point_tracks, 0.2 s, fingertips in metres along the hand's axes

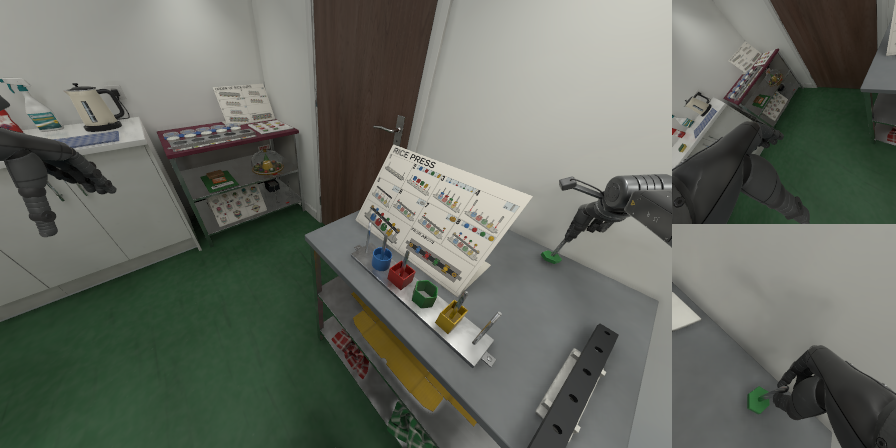R 675 34 647, -1 78 62, 69 -44 58, 0, tips 15 36 125, 16 57 126, 7 44 69, -10 40 61, -21 40 55. L -411 -30 360, -1 79 62, 10 62 -78, 96, tips 15 12 123, 21 -106 124, 4 -106 125, -13 -107 122, -28 -104 102. Base. Head -6 33. Camera 528, 1 -78 -62
0: (599.7, 199.4, 0.573)
1: (568.4, 236.3, 0.641)
2: (569.0, 233.0, 0.653)
3 thumb: (0.015, 0.036, 0.125)
4 index: (0.016, 0.057, 0.126)
5 middle: (0.007, 0.044, 0.069)
6 ring: (-0.010, 0.040, 0.061)
7 little: (-0.021, 0.040, 0.055)
10: (13.5, 125.5, 0.286)
11: (46.4, 227.0, 0.315)
12: (104.7, 186.5, 0.405)
13 thumb: (0.015, 0.012, 0.123)
14 index: (0.021, -0.106, 0.124)
15 middle: (0.004, -0.106, 0.125)
16 ring: (-0.013, -0.107, 0.122)
17 little: (-0.028, -0.104, 0.102)
base: (0.000, 0.000, 0.000)
head: (-0.097, 0.568)

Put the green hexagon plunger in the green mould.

0: (604.7, 193.5, 0.562)
1: (572.3, 231.7, 0.631)
2: (572.8, 228.4, 0.642)
3 thumb: (0.016, 0.043, 0.122)
4 index: (0.017, 0.049, 0.123)
5 middle: (0.007, 0.044, 0.067)
6 ring: (-0.010, 0.040, 0.060)
7 little: (-0.020, 0.040, 0.054)
10: (13.4, 125.5, 0.286)
11: (46.3, 227.0, 0.315)
12: (104.6, 186.6, 0.405)
